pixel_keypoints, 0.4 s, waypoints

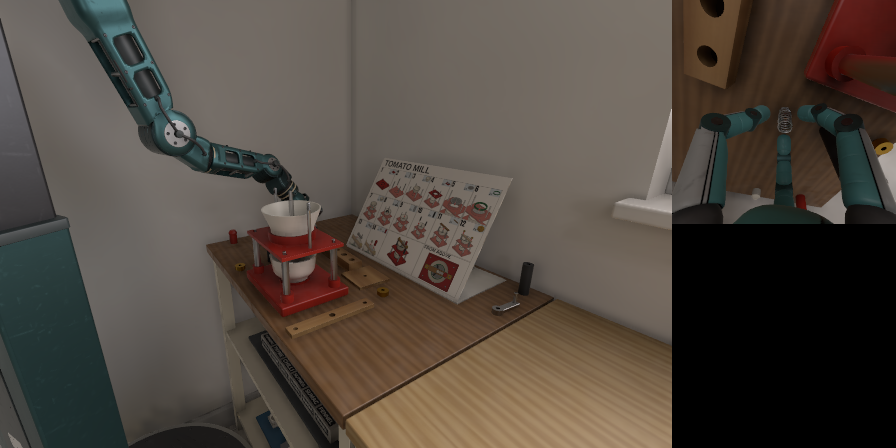R -119 62 1026, 1 95 32, -92 14 -36, 39, tips 0 -28 153, 24 14 153, -24 14 153. Base. Camera 420, -1 -95 -32

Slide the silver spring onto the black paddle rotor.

R457479505462537498455538511t500510499i489494498m511494498 B500500500
